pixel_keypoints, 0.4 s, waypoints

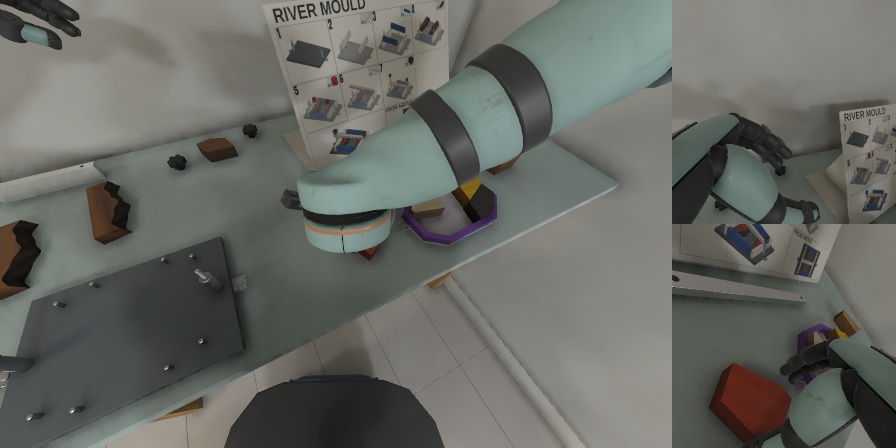R 58 13 392, -1 57 82, 63 -64 45, 68, tips 13 -1 105, 18 79 105, 4 80 105. L -251 -176 200, 76 9 65, 36 77 -53, 45, tips 13 -10 104, 17 -68 105, 3 -69 105. Base. Camera 367, 1 -57 -82

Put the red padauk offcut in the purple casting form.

R542445533516543523546491526t500500500i500500500m500501500 L060080497206217505226186493t500500500i500500500m500500500 B500500500
